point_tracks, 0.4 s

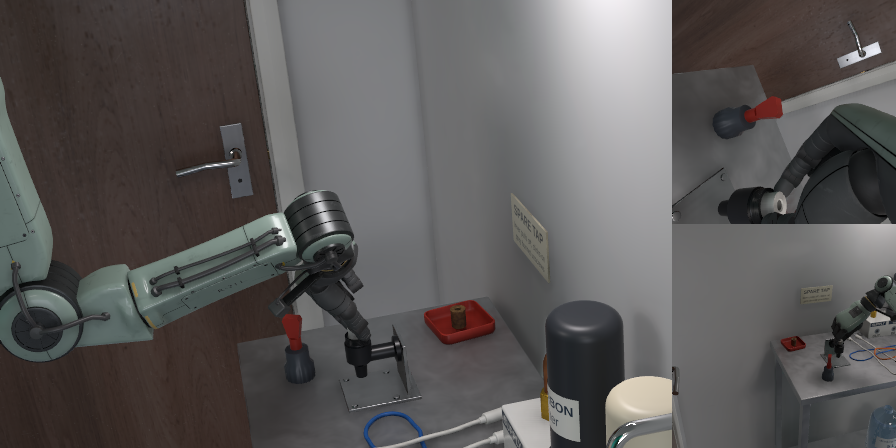R 25 141 1490, 50 70 51, -44 -29 85, 8, tips 20 37 148, 21 74 150, 8 54 76, -14 52 68. Camera 821, -12 -91 -39
0: (308.9, 265.0, 1.429)
1: (357.5, 327.3, 1.478)
2: (348.5, 319.9, 1.501)
3: (0.020, 0.037, 0.148)
4: (0.021, 0.074, 0.150)
5: (0.008, 0.054, 0.076)
6: (-0.014, 0.052, 0.068)

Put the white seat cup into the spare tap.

0: (309.1, 265.1, 1.430)
1: (372.9, 339.8, 1.441)
2: (334.7, 308.6, 1.540)
3: (0.019, -0.008, 0.149)
4: (0.028, 0.119, 0.150)
5: (0.007, 0.114, 0.149)
6: (-0.014, 0.049, 0.076)
